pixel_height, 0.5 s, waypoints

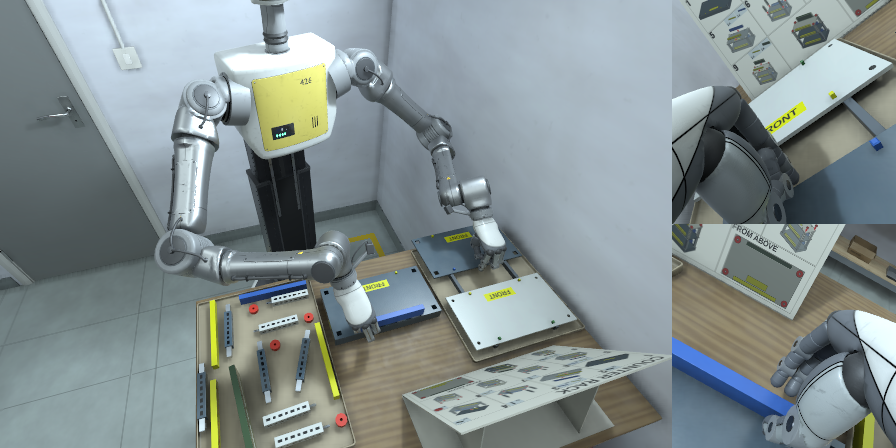R 61 804 448, 17 97 16, 32 10 -94, 27, tips 15 29 134, 25 72 136, 7 72 135, -11 45 63. L 418 838 644, 5 98 -20, -27 21 94, 0, tips 22 -47 87, 19 -50 134, 7 -47 80, -11 -44 71. Base. Camera 871, -2 71 71, 100 2 0

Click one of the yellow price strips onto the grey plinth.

R349321113513510487499t500501500i501499500m500500500r500498509 L481266032500500500500t500500500i499499501m500501501r500500500 B500500500
